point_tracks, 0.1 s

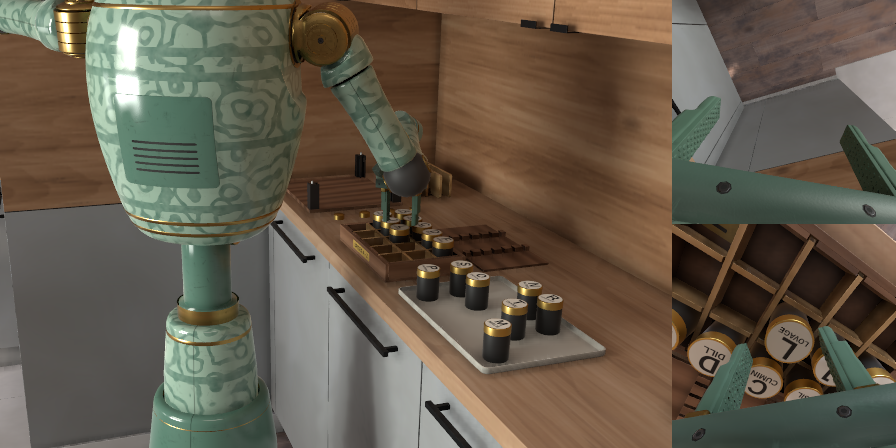R 152 -14 1969, 0 95 30, -89 -13 43, 62. L -533 -332 2079, -1 95 30, -98 -7 19, 110. Base. Camera 674, 1 -95 -30
0: (400.6, 167.4, 1.933)
1: (415.8, 219.3, 1.951)
2: (383.6, 214.8, 1.986)
10: (117.2, 40.1, 2.043)
11: (96.3, 88.3, 2.091)
12: (144.9, 90.3, 2.066)
base: (0.000, 0.000, 0.000)

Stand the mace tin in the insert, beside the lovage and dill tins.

0: (405.0, 157.6, 1.893)
1: (420.5, 210.6, 1.912)
2: (387.5, 206.3, 1.946)
10: (117.1, 40.0, 2.042)
11: (96.3, 88.2, 2.091)
12: (144.9, 90.2, 2.066)
